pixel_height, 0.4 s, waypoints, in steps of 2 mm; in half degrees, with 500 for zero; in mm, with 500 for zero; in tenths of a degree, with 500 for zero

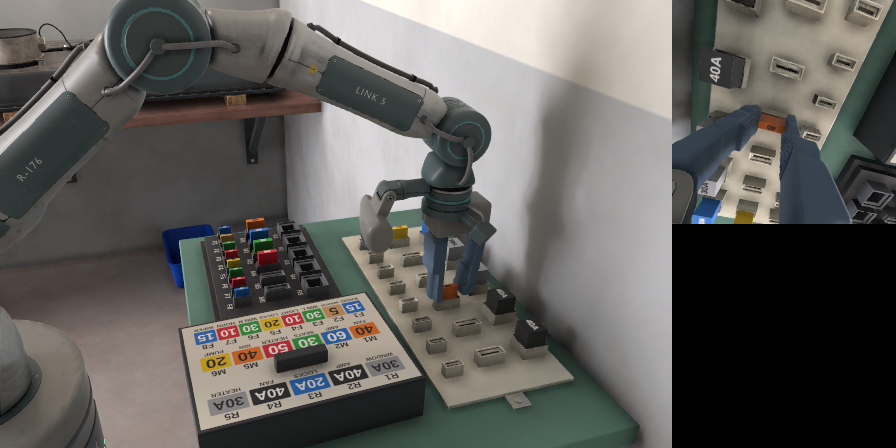R 154 497 742, 0 100 0, -96 0 -28, 30. Base. Camera 1336, 0 46 89, 100 0 0

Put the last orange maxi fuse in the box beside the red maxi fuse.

R430268438500500500470 B500500500
